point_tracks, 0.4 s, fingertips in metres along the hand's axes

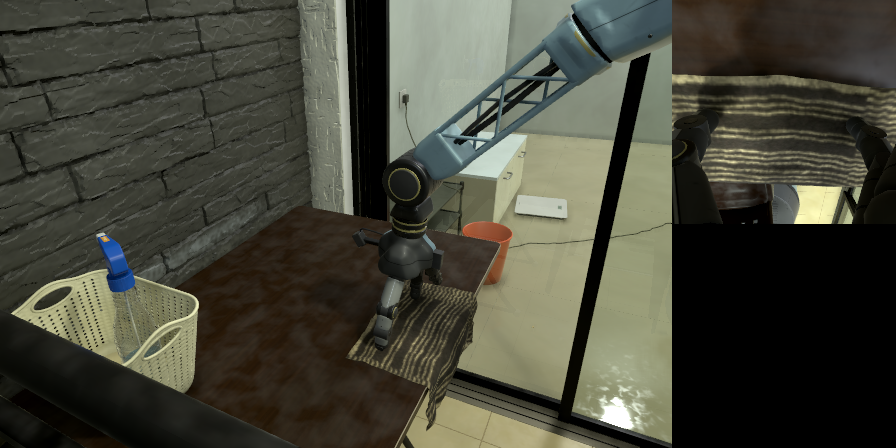R 122 167 918, -2 88 47, 48 -40 78, 142, tips 0 -84 176, 30 125 157, 0 81 178, -30 124 158. Camera 1299, -5 -90 -43
0: (404.9, 257.2, 0.862)
1: (382.1, 335.8, 0.855)
2: (414.5, 289.1, 0.981)
3 thumb: (0.000, -0.084, 0.176)
4 index: (0.030, 0.125, 0.157)
5 middle: (0.000, 0.081, 0.178)
6 ring: (-0.030, 0.124, 0.158)

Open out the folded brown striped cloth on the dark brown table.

0: (379.1, 254.0, 0.884)
1: (354.0, 328.4, 0.883)
2: (388.7, 284.6, 1.005)
3 thumb: (0.000, -0.081, 0.177)
4 index: (0.030, 0.124, 0.157)
5 middle: (0.000, 0.079, 0.178)
6 ring: (-0.030, 0.125, 0.157)
